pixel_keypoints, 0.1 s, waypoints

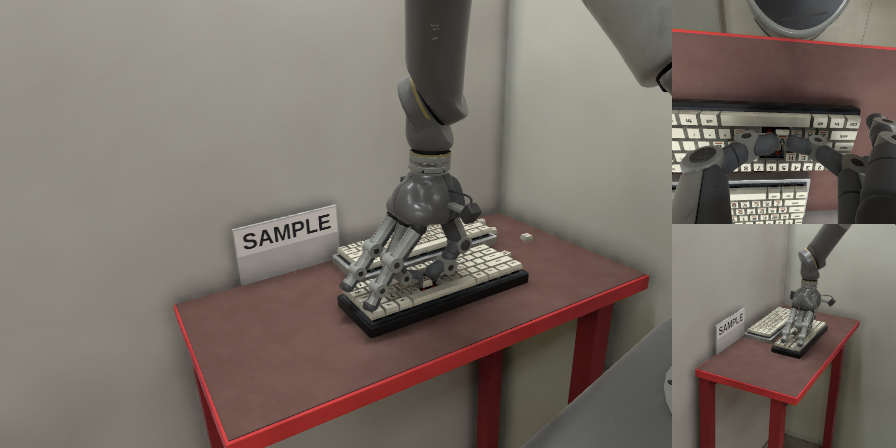R 136 87 806, 1 93 36, -90 17 -40, 9, tips 0 -19 158, 30 111 167, 0 13 160, -30 117 164. Camera 443, -8 -92 -38

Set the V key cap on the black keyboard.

R589477504591583501579588504t500501500i500500500m500499499r500501499
